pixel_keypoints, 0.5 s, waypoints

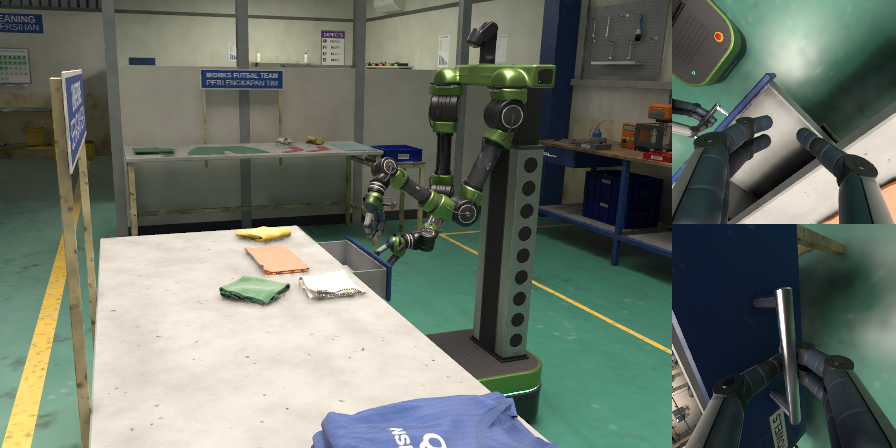R 155 165 2513, -73 68 -9, 60 70 38, 0, tips 0 0 141, 12 4 145, -12 4 145. L 131 37 2257, -2 97 24, -51 19 -84, 26, tips 0 22 145, 12 -21 147, -12 -21 146. Base. Camera 1441, 1 -97 -23

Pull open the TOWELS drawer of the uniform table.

R571521504554558509558561509t500516490i500484492m500484492 L537464500532516498540511502t500500500i500500500m500499500 B500500500
